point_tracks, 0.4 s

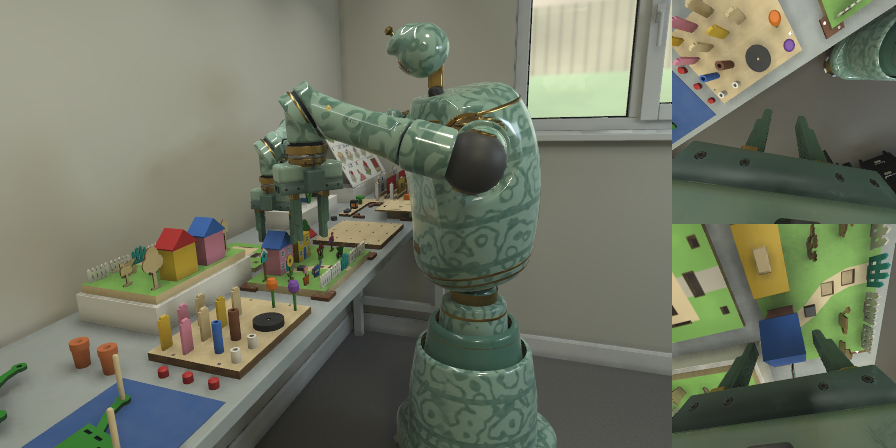R -141 34 1218, 4 97 25, 92 6 -38, 76. L -43 13 882, 5 97 25, 93 -13 35, 34. Base. Camera 420, -5 -97 -25
0: (273.7, 188.1, 1.189)
1: (259.8, 235.4, 1.237)
2: (294.7, 238.4, 1.200)
10: (306.1, 162.1, 0.853)
11: (324.6, 228.2, 0.892)
12: (295.6, 232.5, 0.873)
base: (0.000, 0.000, 0.000)

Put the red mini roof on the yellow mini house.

0: (272.8, 173.5, 1.181)
1: (258.8, 221.8, 1.229)
2: (293.9, 224.3, 1.193)
10: (306.2, 162.0, 0.853)
11: (324.6, 228.1, 0.892)
12: (295.6, 232.3, 0.873)
